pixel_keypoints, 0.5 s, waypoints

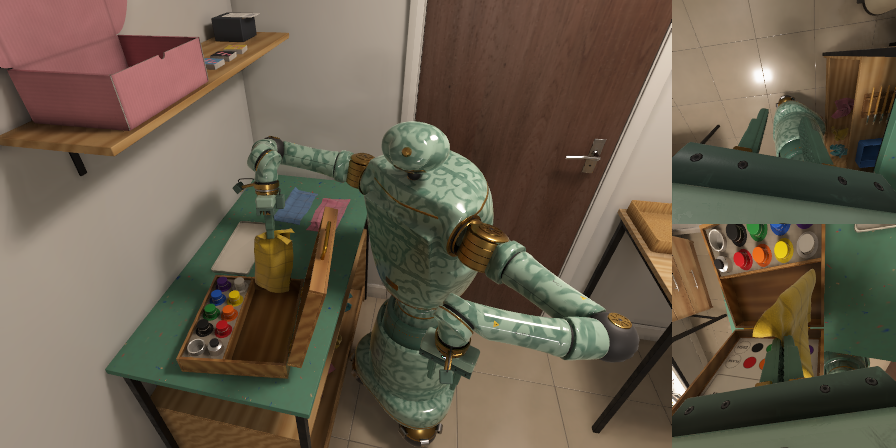R -186 27 1108, 2 94 34, 0 -34 94, 3. L 238 344 870, 2 80 60, -83 -32 45, 41. Base. Camera 1750, -2 -80 -60

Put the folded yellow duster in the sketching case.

R434473518438532525438530517 B500500500
